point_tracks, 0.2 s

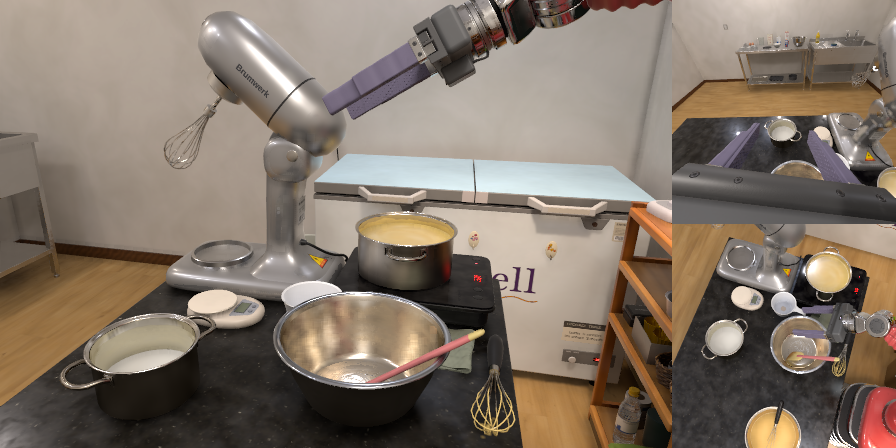R 14 -154 638, -84 43 33, 30 -15 94, 88. Camera 1335, 0 -94 -33
0: (429.4, 53.9, 0.598)
1: (333.0, 100.5, 0.587)
2: (356.4, 107.1, 0.689)

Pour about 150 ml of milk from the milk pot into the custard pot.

0: (394.3, 84.0, 0.611)
1: (302.5, 133.1, 0.599)
2: (322.9, 130.7, 0.694)
